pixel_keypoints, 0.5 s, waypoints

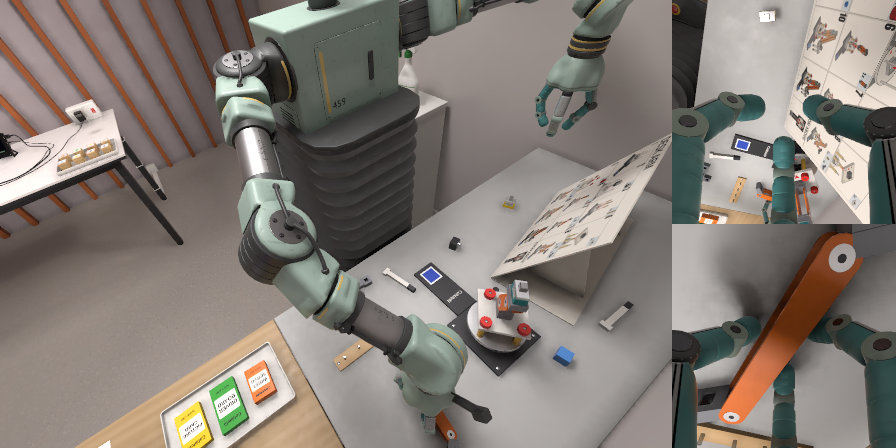R 177 354 610, 15 68 72, -89 41 -21, 39, tips 0 -28 147, 23 13 147, -24 14 147. L 494 -224 684, 14 68 72, 99 -3 -17, 33, tips 0 25 146, 21 -12 146, -21 -12 147. Base. Camera 725, -14 -68 -72

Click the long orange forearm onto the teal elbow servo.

R591733500594753497578768503t500511500i491495500m509495500 L739268500731349499701352501t500500500i500500500m501500499 B500501500
